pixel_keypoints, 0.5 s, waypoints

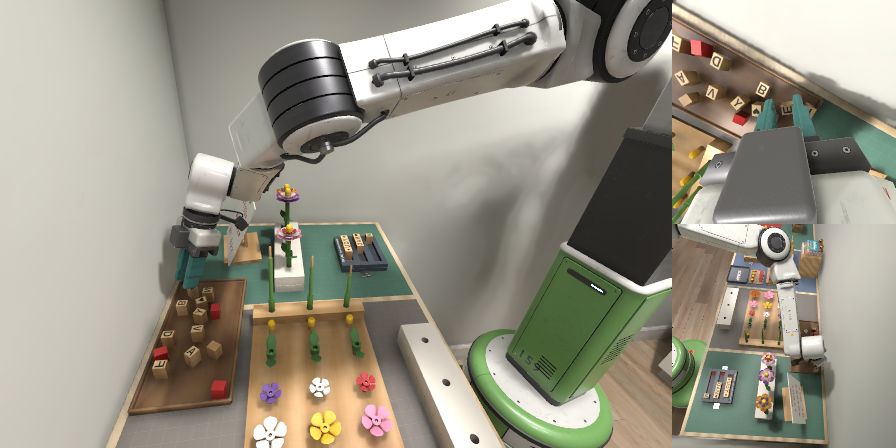R -312 113 649, -31 92 22, -74 -38 56, 26. Base. Camera 508, 8 -87 -49

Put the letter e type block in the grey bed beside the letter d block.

R365516521357600521348584520 B500500500
